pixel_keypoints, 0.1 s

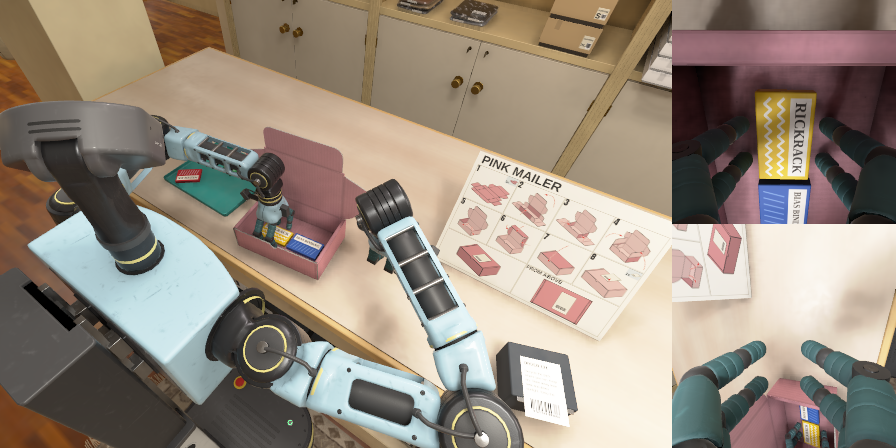R 119 50 745, 22 34 92, -52 84 -19, 29, tips 18 -23 131, 19 23 131, -19 23 131, -19 -23 131. L -166 24 1014, -2 66 75, 45 -67 60, 59, tips 18 38 131, 19 -38 131, -19 -38 131, -19 38 131. Base. Camera 1701, 2 -66 -75

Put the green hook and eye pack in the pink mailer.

R552507500564518501550552499t500500500i500500500m500500500r500500500 L434457482447488487430520481t500500500i500500500m500499500r500501500 B500500500
